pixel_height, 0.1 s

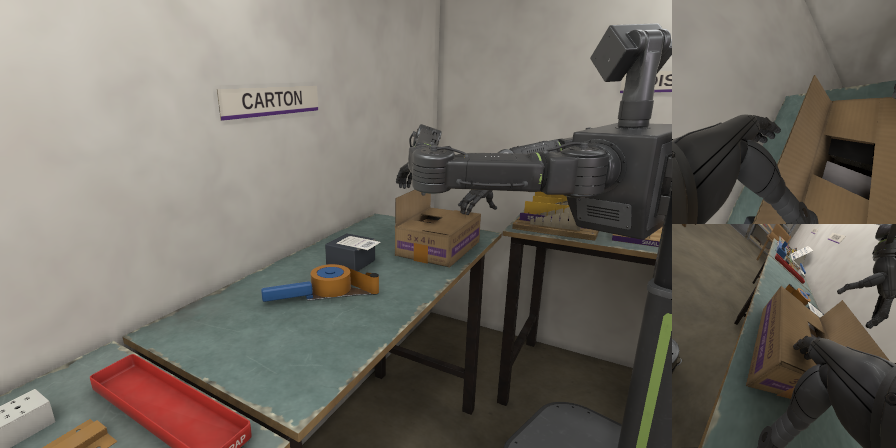R 484 436 1431, -5 100 -1, -86 -5 -51, 81, tips 13 -31 89, 18 110 90, 3 113 89, -8 109 89, -26 105 70. L 243 327 1364, 0 100 0, 29 0 -96, 81, tips 13 18 99, 18 -97 100, 4 -97 101, -10 -98 97, -24 -95 80. Base. Camera 531, -1 30 95, 100 4 0

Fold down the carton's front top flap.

R481215085502501495500t500500500i499493504m498475511r499501499l500500500 L418196182500497500500t500501500i500500500m500500500r500500501l500500500 B500500500
